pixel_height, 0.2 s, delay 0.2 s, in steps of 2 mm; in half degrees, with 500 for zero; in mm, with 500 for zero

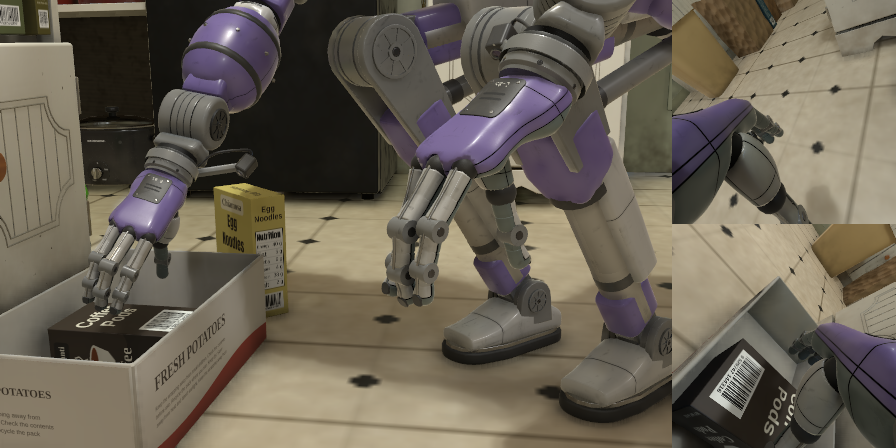R -240 282 899, -27 96 6, -21 0 -98, 96, tips 15 -19 119, 21 115 119, 4 117 118, -12 116 116. L 88 159 548, 0 100 0, 82 0 57, 96, tips 15 12 123, 21 -106 124, 4 -106 125, -13 -107 122. Camera 413, 0 22 97, 100 2 0

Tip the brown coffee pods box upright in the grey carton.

R137321045500500500500t500503501i500497502m500498502r500500500 L461266127
